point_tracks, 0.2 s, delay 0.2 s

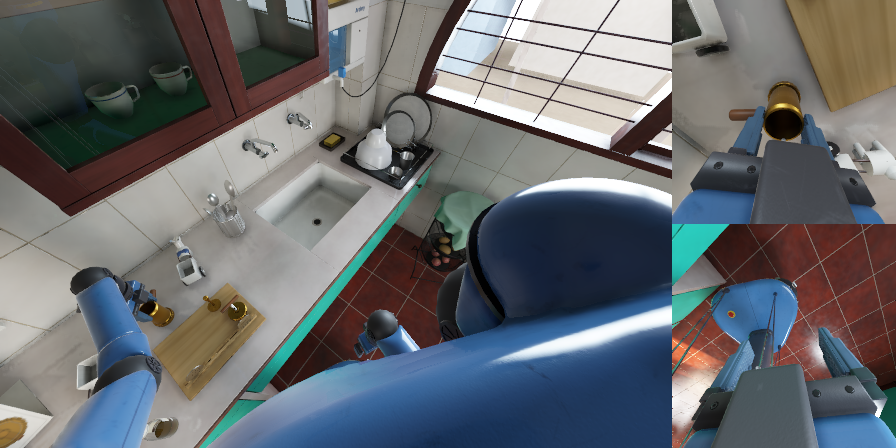R 116 386 774, 0 60 80, 88 -39 29, 94. L -613 278 784, 0 60 80, 21 79 -58, 53. Base. Camera 1703, 0 -60 -80
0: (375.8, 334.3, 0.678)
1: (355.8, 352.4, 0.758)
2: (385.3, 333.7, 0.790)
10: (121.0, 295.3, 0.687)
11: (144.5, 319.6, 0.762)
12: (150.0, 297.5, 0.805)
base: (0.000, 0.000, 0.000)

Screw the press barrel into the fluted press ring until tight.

0: (375.4, 334.0, 0.679)
1: (355.5, 352.2, 0.758)
2: (385.0, 333.5, 0.791)
10: (120.9, 295.8, 0.688)
11: (135.0, 320.6, 0.762)
12: (158.9, 297.5, 0.806)
